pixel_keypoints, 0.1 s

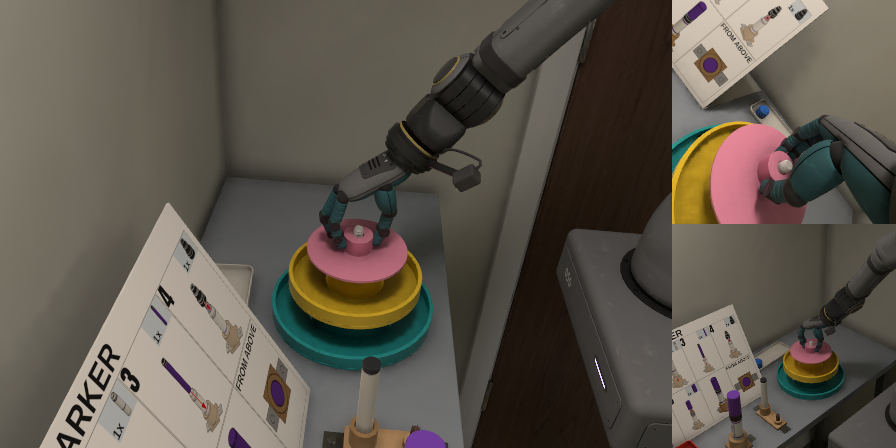R 27 17 789, -6 81 58, -99 1 -12, 29, tips 13 18 104, 18 59 105, 4 59 105. Base. Camera 593, 5 -81 -58

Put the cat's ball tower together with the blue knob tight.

R531393502536523501507522503t502518495i499487497m501494498 B500500500
